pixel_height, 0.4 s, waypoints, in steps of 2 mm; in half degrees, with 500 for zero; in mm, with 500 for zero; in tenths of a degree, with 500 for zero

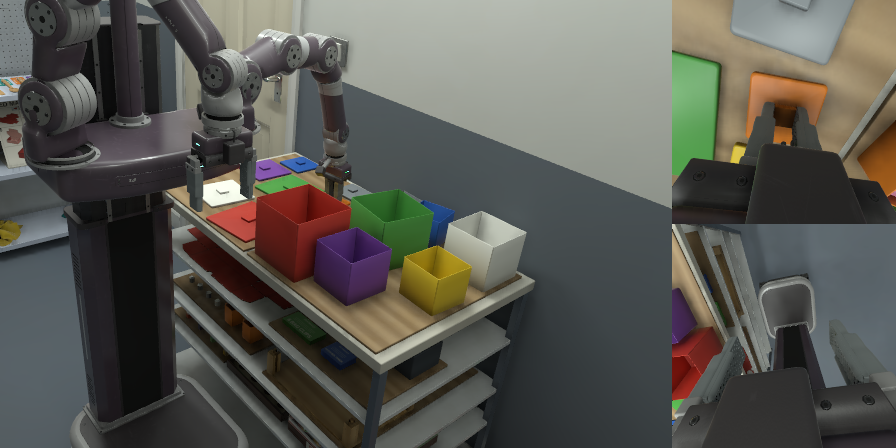R -160 481 993, 0 100 0, -75 0 -66, 94. L 69 809 1730, 6 99 8, 77 0 -63, 22. Base. Camera 1619, 4 46 89, 100 -9 0

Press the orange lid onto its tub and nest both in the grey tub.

R221195569 L333196407500500500478
